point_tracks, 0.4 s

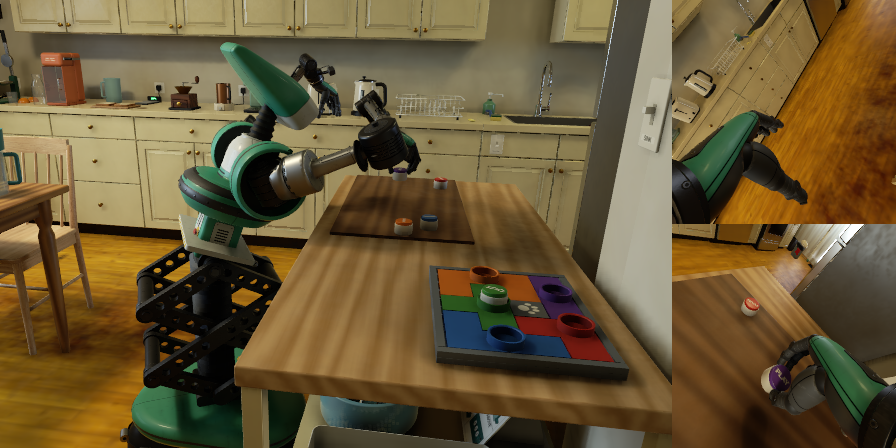R 195 -164 1535, -1 95 31, 100 -2 8, 37, tips 15 19 124, 24 71 125, 7 71 125, -10 43 56, -22 42 51. L -28 -433 2012, -2 95 32, -66 22 -72, 96, tips 15 12 123, 21 -106 124, 4 -106 125, -12 -107 122, -28 -104 102. Base. Camera 1284, 2 -95 -32
0: (401.6, 128.3, 1.497)
1: (390.4, 168.6, 1.532)
2: (409.0, 168.4, 1.537)
3: (0.015, 0.019, 0.124)
4: (0.024, 0.071, 0.125)
5: (0.007, 0.071, 0.125)
6: (-0.010, 0.043, 0.056)
7: (-0.022, 0.042, 0.051)
10: (328.5, 82.0, 1.974)
11: (318.0, 114.5, 1.970)
12: (337.6, 112.4, 2.054)
13: (0.015, 0.012, 0.123)
14: (0.021, -0.106, 0.124)
15: (0.004, -0.106, 0.125)
16: (-0.012, -0.107, 0.122)
17: (-0.028, -0.104, 0.102)
base: (0.000, 0.000, 0.000)

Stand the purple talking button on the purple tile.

0: (416.9, 133.6, 1.403)
1: (406.8, 176.2, 1.441)
2: (421.7, 176.5, 1.439)
3: (0.017, 0.037, 0.120)
4: (0.023, 0.064, 0.124)
5: (0.006, 0.062, 0.122)
6: (-0.011, 0.042, 0.056)
7: (-0.021, 0.042, 0.051)
10: (328.5, 82.0, 1.974)
11: (318.0, 114.5, 1.970)
12: (337.6, 112.5, 2.054)
